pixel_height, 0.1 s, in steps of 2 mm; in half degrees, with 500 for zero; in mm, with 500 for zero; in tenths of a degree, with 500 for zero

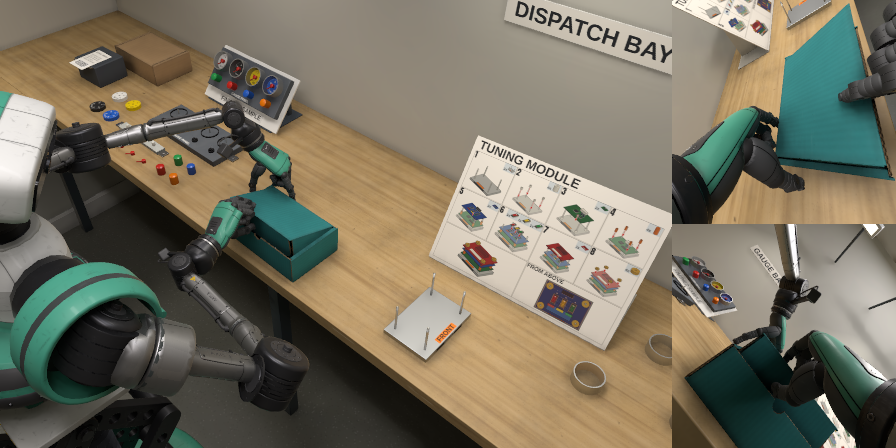R -198 900 998, 61 50 62, 6 -80 60, 19, tips 14 23 124, 15 71 125, 6 44 67, -10 42 60, -22 40 54. L -159 936 1120, -10 99 2, -96 -10 24, 61, tips 15 4 124, 15 -99 125, 6 -44 74, -10 -40 66, -21 -39 59. Base. Camera 1886, 0 68 73, 100 0 0

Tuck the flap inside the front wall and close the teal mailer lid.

R249214494486500514502t500498500i500502500m500500499r500500498l500500500 L272193475500501500499t500500500i501503501m500501499r500500500l500500499
